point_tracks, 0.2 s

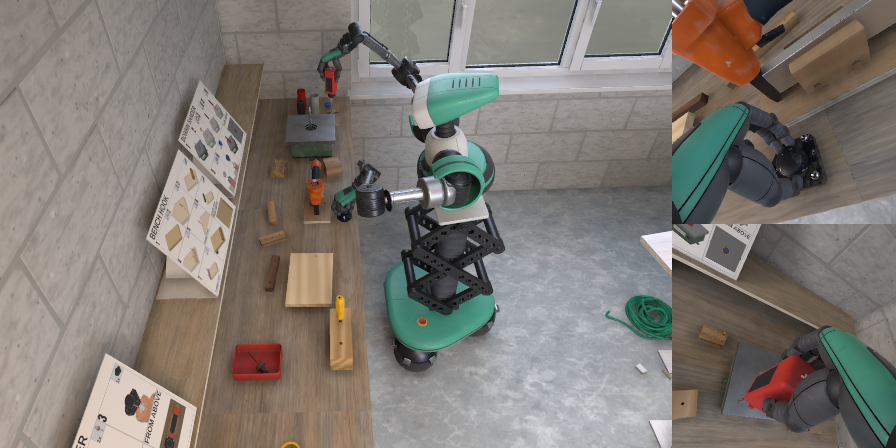R -23 -602 2158, 2 72 69, -96 -18 22, 35, tips 19 21 124, 21 72 126, 5 71 125, -12 67 121, -28 68 109. L 33 -55 2166, 2 72 69, 99 -13 11, 32, tips 15 -21 125, 24 -69 126, 6 -68 125, -10 -40 66, -22 -40 59. Base. Camera 2256, -3 -73 -69
0: (328.5, 49.3, 2.075)
1: (335.8, 77.8, 2.152)
2: (322.9, 76.2, 2.164)
3: (0.019, 0.021, 0.124)
4: (0.021, 0.072, 0.126)
5: (0.005, 0.071, 0.125)
6: (-0.012, 0.067, 0.121)
7: (-0.028, 0.068, 0.109)
10: (342.8, 187.4, 2.082)
11: (349.3, 208.9, 2.168)
12: (336.9, 210.5, 2.163)
13: (0.015, -0.021, 0.125)
14: (0.024, -0.069, 0.126)
15: (0.006, -0.068, 0.125)
16: (-0.010, -0.040, 0.066)
17: (-0.022, -0.040, 0.059)
base: (0.000, 0.000, 0.000)

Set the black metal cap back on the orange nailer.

0: (328.6, 49.1, 2.074)
1: (334.2, 77.4, 2.153)
2: (324.7, 76.2, 2.161)
3: (0.020, 0.062, 0.108)
4: (0.020, 0.048, 0.118)
5: (0.004, 0.058, 0.120)
6: (-0.012, 0.062, 0.119)
10: (342.9, 187.5, 2.082)
11: (347.5, 209.2, 2.167)
12: (339.0, 210.3, 2.164)
13: (0.016, -0.034, 0.122)
14: (0.023, -0.068, 0.125)
15: (0.006, -0.064, 0.124)
16: (-0.010, -0.040, 0.064)
17: (-0.021, -0.040, 0.058)
